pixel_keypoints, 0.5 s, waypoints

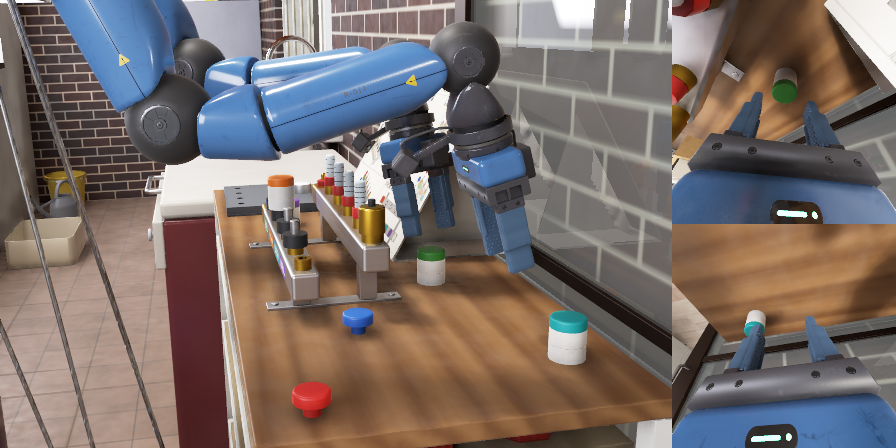R 195 30 884, 27 92 29, -18 -25 95, 58. L 131 -1 1100, 19 98 5, 76 -18 63, 58. Base. Camera 1261, -2 -97 -25

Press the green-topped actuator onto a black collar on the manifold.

R706444443745617442712582447 L576383502610500501573514502 B500500500
